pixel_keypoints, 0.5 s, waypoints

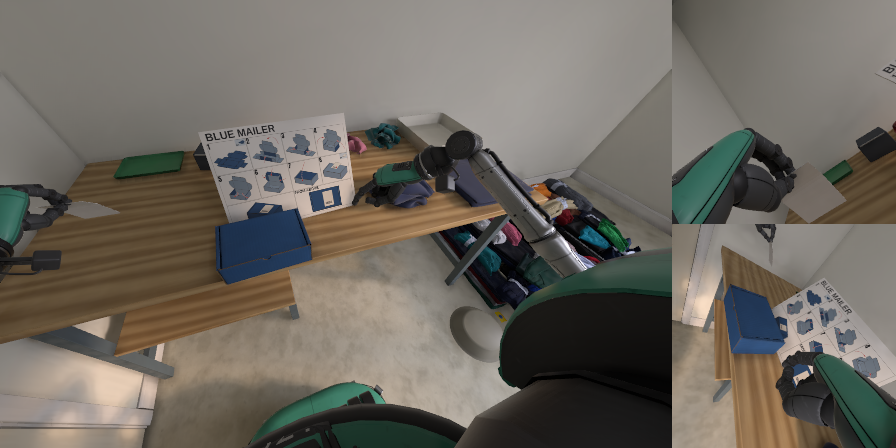R 110 -43 564, -12 65 75, -93 -34 15, 0, tips 33 78 94, 29 109 121, 5 40 64, -10 38 59, -22 38 55. L -561 -37 455, -26 -13 96, 15 97 18, 0, tips 15 -44 123, 24 -53 125, 6 -53 125, -10 -43 56, -22 -42 51. Base. Head -20 42. Camera 1328, 3 -68 -74

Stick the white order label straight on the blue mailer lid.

R540410533531470529524467528t500500500i500500500m500500500r500500500l500500500 L227478491285480496281465497t505465478i494521489m498522485r500501500l500500500 B500500501
